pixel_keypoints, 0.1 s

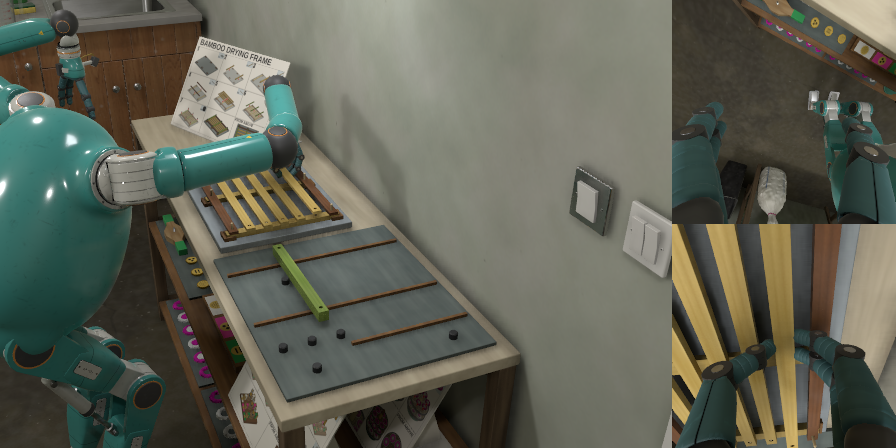R -139 -143 2121, 5 87 48, 93 -22 30, 16, tips 0 -16 145, 12 16 146, -12 17 146. L -720 -326 2179, 0 87 49, 70 35 -62, 126, tips 0 75 145, 12 -74 147, -12 -74 147. Base. Camera 958, 0 -88 -48

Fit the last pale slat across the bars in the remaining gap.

R444363502445425503452422501t500526487i500478490m500479491 B500500500
